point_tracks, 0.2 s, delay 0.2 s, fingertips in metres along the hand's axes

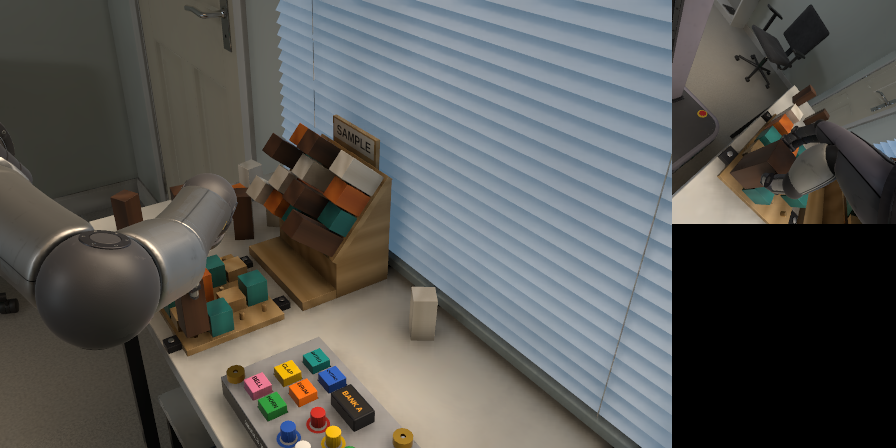R -214 86 946, 1 86 52, -53 -43 73, 31, tips 13 16 104, 20 60 105, 6 60 105, -8 36 46. Base. Camera 1390, 0 -86 -51
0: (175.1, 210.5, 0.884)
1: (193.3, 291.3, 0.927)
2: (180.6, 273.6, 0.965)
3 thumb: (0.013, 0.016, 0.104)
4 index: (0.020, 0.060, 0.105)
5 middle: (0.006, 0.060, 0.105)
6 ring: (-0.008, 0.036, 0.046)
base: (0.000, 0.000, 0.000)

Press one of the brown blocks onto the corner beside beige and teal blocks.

0: (175.4, 214.7, 0.887)
1: (191.7, 292.4, 0.936)
2: (182.7, 279.9, 0.962)
3 thumb: (0.014, 0.032, 0.101)
4 index: (0.020, 0.053, 0.103)
5 middle: (0.005, 0.052, 0.103)
6 ring: (-0.008, 0.036, 0.047)
